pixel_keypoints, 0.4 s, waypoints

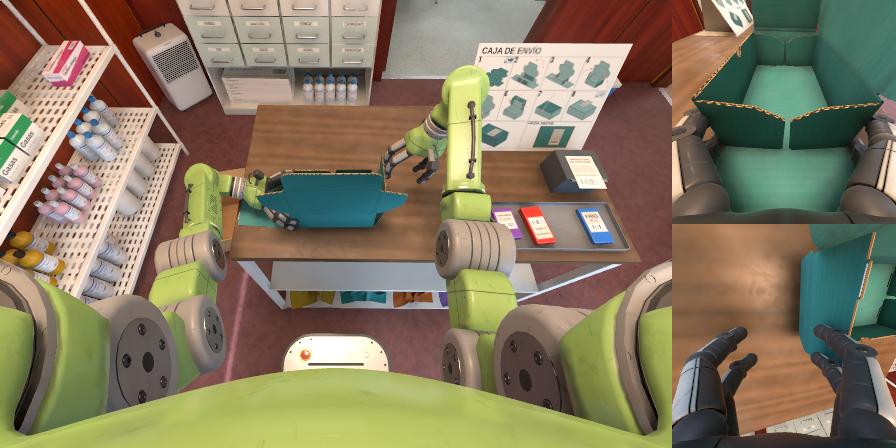R 179 -142 750, -26 43 86, -97 -11 -23, 75, tips 18 -49 150, 18 42 150, -18 41 149, -18 -42 150. L -112 -71 824, 93 17 32, 0 89 -45, 126, tips 18 82 138, 18 -78 142, -18 -78 142, -18 83 140. Base. Head 0 63. Camera 731, 0 -45 -89

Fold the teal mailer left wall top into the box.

R567381526564430524528421521t500505497i500509496m500503497r500499497 L419450500459495501463432501t500485505i500527507m500539507r500453509 B500500500
